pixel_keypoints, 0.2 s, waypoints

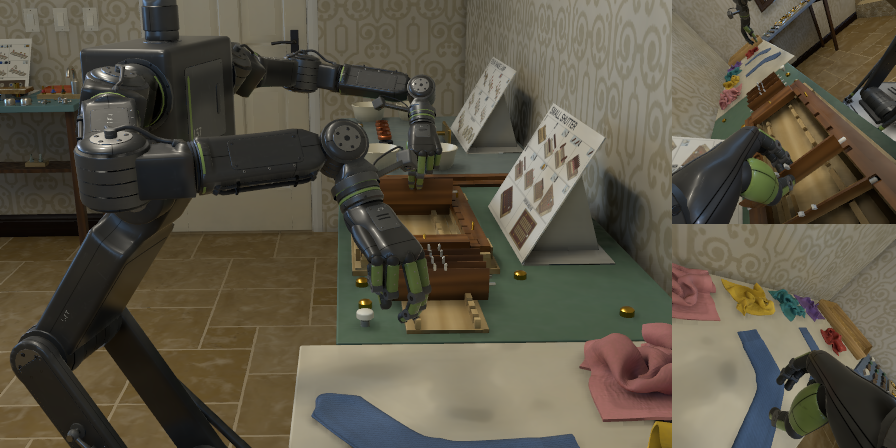R 81 108 1098, 2 95 30, 57 23 -79, 32, tips 15 24 124, 24 70 125, 6 70 125, -10 40 67, -21 39 59. L 183 -95 1926, -2 95 31, 1 -31 95, 4, tips 15 -36 124, 23 -55 125, 6 -54 125, -10 -43 56, -22 -42 50. Base. Camera 588, -2 -95 -30

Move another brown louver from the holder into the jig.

R560490500547610502573630499t500500500i500500500m500500500r500500500l499500500 L580361499577436497578439501t500485494i499508497m499509495r500500500l500500500 B500500500
